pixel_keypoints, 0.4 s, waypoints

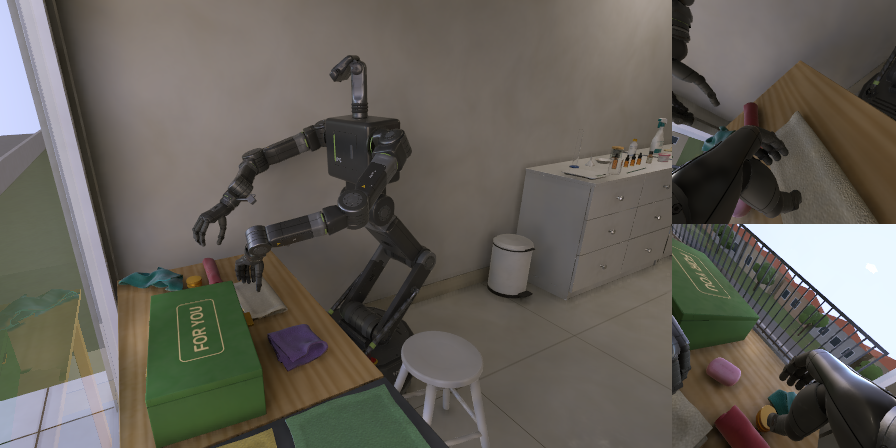R -437 62 1402, -16 97 16, -66 1 -75, 48, tips 14 15 125, 21 78 125, 4 78 125, -13 79 122, -28 81 109. L -272 199 1347, -2 94 33, 49 30 -82, 51, tips 15 -14 125, 21 -80 125, 4 -80 126, -13 -81 122, -28 -83 109. Base. Camera 1419, -1 -94 -35

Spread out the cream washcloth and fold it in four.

R379475500384524500366526500t500500500m500499500r500499500l500500500 L418555514422609517416596510t500500500i500500500m500500500r500500500l500500500 B500500500
